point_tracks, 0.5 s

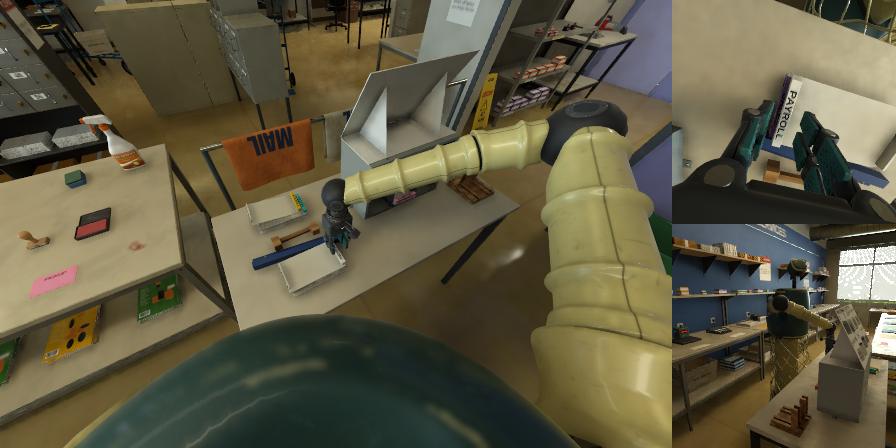R 3 67 791, 0 63 78, -88 37 -30, 38. Base. Head 8 51. Camera 767, 0 -62 -78
0: (336.2, 220.4, 0.697)
1: (343.2, 239.2, 0.799)
2: (328.5, 245.8, 0.782)
base: (0.000, 0.000, 0.000)
head: (0.136, 0.897)

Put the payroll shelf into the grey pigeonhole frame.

0: (336.0, 228.4, 0.728)
1: (341.8, 246.0, 0.829)
2: (329.6, 251.5, 0.814)
head: (0.138, 0.897)
